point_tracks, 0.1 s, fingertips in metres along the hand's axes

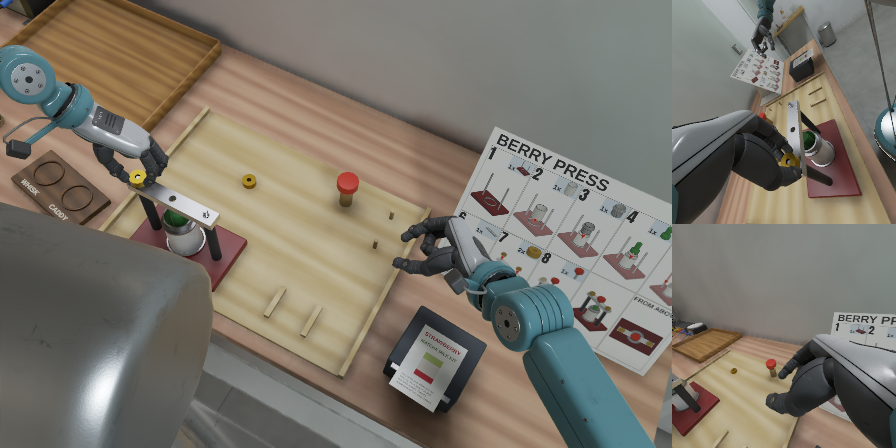R 99 36 842, -74 12 66, 31 -81 50, 15, tips 15 25 125, 15 68 126, 7 44 74. L -313 -75 935, -5 51 86, -100 -6 -3, 20, tips 16 -29 125, 21 -64 125, 4 -64 125. Camera 960, 5 -51 -86
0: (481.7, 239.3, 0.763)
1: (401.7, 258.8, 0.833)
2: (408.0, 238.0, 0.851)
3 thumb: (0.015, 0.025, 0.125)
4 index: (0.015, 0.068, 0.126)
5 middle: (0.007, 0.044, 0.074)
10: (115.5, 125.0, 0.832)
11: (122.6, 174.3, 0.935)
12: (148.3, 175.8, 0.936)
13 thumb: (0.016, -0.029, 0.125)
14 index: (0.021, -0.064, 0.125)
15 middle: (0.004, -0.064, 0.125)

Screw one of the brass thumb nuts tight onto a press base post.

0: (481.8, 239.4, 0.764)
1: (401.8, 258.9, 0.834)
2: (408.1, 238.0, 0.852)
3 thumb: (0.015, 0.026, 0.125)
5 middle: (0.006, 0.044, 0.074)
10: (115.8, 125.3, 0.832)
11: (128.9, 172.4, 0.937)
12: (142.7, 178.0, 0.933)
13 thumb: (0.016, -0.042, 0.121)
14 index: (0.020, -0.055, 0.123)
15 middle: (0.004, -0.060, 0.123)
